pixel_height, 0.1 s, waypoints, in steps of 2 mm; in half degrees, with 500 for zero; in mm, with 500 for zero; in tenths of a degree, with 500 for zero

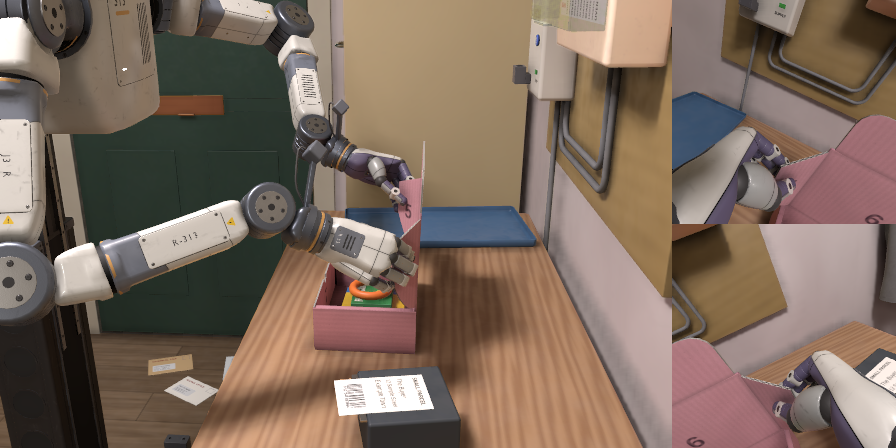R 90 390 935, 55 55 62, 74 2 -67, 0, tips 15 41 124, 21 53 126, 4 54 125, -12 53 122, -27 49 109. L 122 389 1226, 40 55 -73, -87 -1 -49, 0, tips 15 -40 124, 20 -53 125, 4 -53 125, -13 -52 121, -27 -50 109. Base. Camera 1331, -1 34 94, 100 2 0

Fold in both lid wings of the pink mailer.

R396257470504517500500t503518494i499488495m500496498r500497499l500500500 L400200470496484502501t503485495i500509497m500504498r500502499l500500500 B500500500
